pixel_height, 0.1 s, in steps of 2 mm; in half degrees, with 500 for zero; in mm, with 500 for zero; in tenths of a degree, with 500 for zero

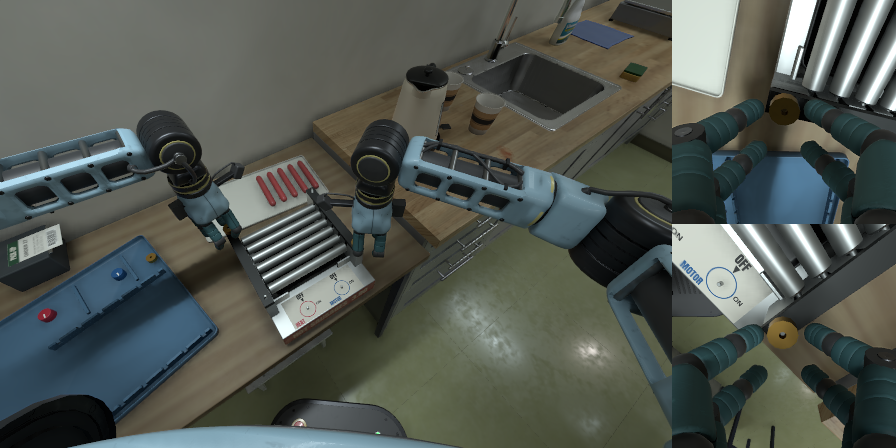R 60 484 308, 0 100 0, 7 0 100, 28, tips 18 -22 131, 19 23 131, -19 22 131, -19 -22 131. L -231 484 330, 0 100 0, 73 0 -68, 28, tips 19 22 131, 19 -22 131, -19 -22 131, -19 22 131. Base. Camera 1345, 0 81 59, 100 0 0

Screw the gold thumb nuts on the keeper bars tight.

R364236431500428500499t500500500i500501500m500500500r500500500 L223233430500433500501t500500500i500500500m500500500r500500500 B500500500
